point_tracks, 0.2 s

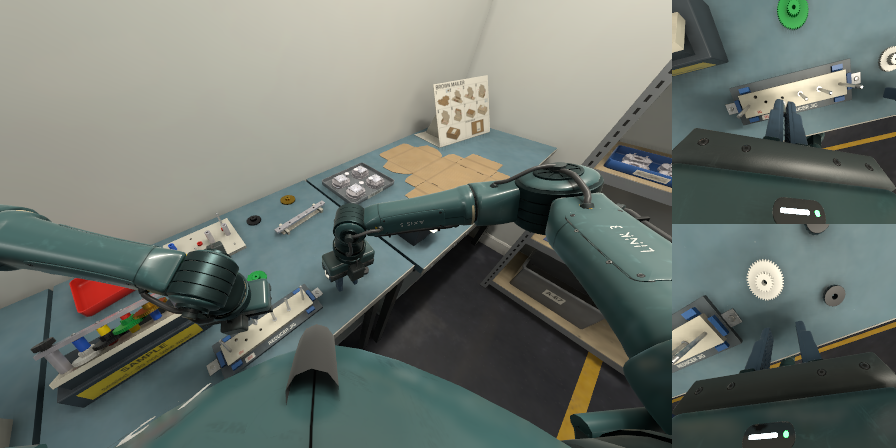R 28 149 572, 0 72 70, 89 -32 33, 33. L -171 179 447, -6 53 84, 97 -16 17, 4. Base. Camera 543, 0 -72 -70
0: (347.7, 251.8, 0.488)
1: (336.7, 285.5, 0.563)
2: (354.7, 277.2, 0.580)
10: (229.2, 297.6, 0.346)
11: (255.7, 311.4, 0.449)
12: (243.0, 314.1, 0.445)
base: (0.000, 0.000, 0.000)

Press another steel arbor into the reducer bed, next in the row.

0: (347.7, 251.8, 0.488)
1: (336.6, 285.5, 0.563)
2: (354.7, 277.2, 0.580)
10: (233.6, 304.0, 0.363)
11: (257.3, 316.0, 0.466)
12: (247.3, 318.2, 0.462)
